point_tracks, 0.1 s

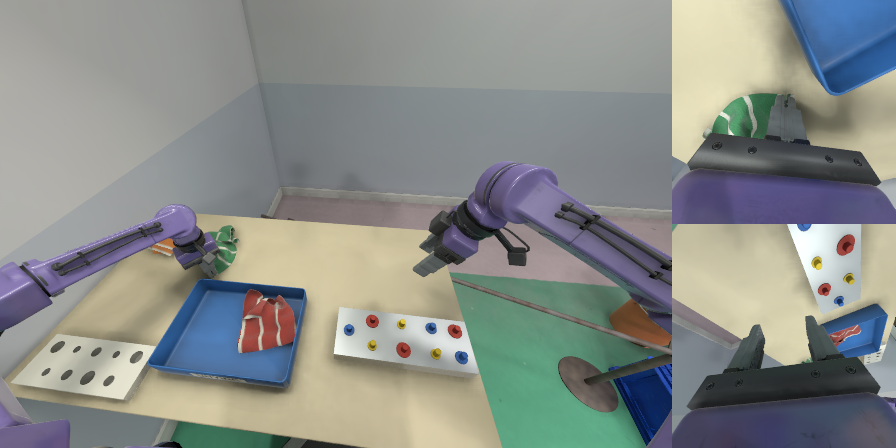R 191 73 481, -31 57 76, -44 62 -65, 58. L -379 142 680, 0 72 70, -75 46 -47, 2. Base. Head 3 44. Camera 1396, 0 -72 -70
0: (466.0, 225.2, 0.389)
1: (427.2, 244.3, 0.506)
2: (420.4, 270.7, 0.455)
10: (192.4, 243.8, 0.596)
11: (206.2, 271.7, 0.675)
12: (213.7, 267.6, 0.685)
base: (0.000, 0.000, 0.000)
head: (0.053, 0.769)

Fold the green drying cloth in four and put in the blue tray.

0: (466.2, 225.4, 0.389)
1: (427.3, 244.4, 0.506)
2: (420.6, 270.8, 0.455)
10: (190.3, 233.3, 0.583)
11: (204.9, 262.8, 0.662)
12: (211.9, 259.6, 0.670)
